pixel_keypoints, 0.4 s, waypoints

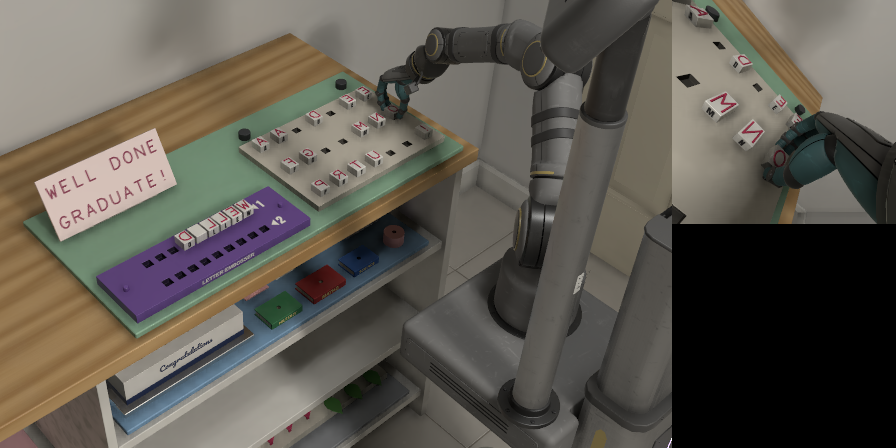R 113 -229 1944, -3 75 66, -68 -50 53, 27, tips 13 20 105, 18 59 106, 3 59 105. Base. Camera 1146, 3 -75 -66

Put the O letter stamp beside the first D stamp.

R560252501561334503550324498t500508498i500495499m500498500 B500500500
